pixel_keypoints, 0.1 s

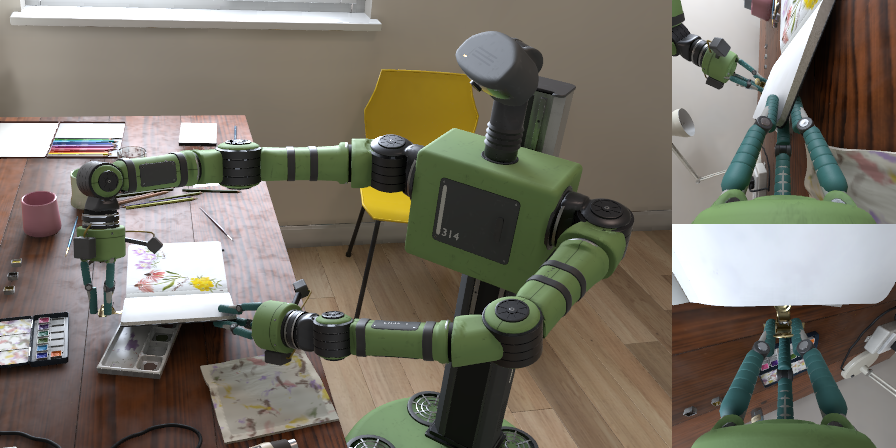R -420 149 1369, -1 99 13, 71 10 -70, 19. L -195 165 1341, -84 -6 54, 47 40 78, 16. Camera 874, 7 -87 -48

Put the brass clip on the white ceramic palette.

R266515513266610508271612518 L443637517393627511386623521
